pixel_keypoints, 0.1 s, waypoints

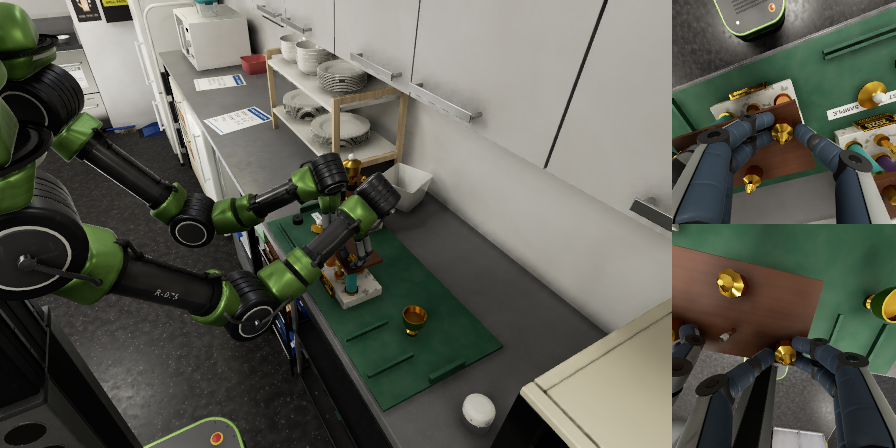R 39 84 1013, 1 78 62, 70 44 -56, 19, tips 0 -19 145, 12 17 146, -12 18 147. L -17 17 1102, 1 78 62, -6 -62 78, 22, tips 0 20 146, 12 -19 147, -12 -19 147. Base. Camera 1856, -1 -78 -62

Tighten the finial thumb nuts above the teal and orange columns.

R515493502510544499519554503t500504500i500499500m500495500 L492454500493505493493512507t500494500i500506500m500506500 B500500500
